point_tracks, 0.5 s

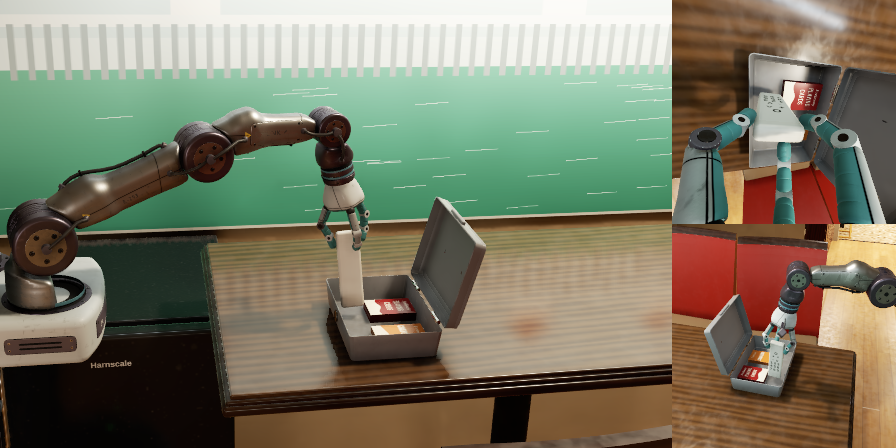R 31 31 1765, 19 88 43, 96 -8 -26, 40, tips 0 -37 124, 21 12 125, -16 9 123. Camera 1830, 3 -94 -35
0: (339.1, 181.4, 1.714)
1: (335.9, 240.6, 1.773)
2: (367.0, 238.1, 1.757)
3: (0.000, -0.037, 0.124)
4: (0.021, 0.012, 0.125)
5: (-0.016, 0.009, 0.123)

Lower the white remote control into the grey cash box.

0: (336.5, 180.3, 1.737)
1: (336.6, 238.3, 1.795)
2: (359.8, 236.5, 1.784)
3: (0.000, -0.031, 0.124)
4: (0.013, 0.007, 0.122)
5: (-0.016, 0.010, 0.123)
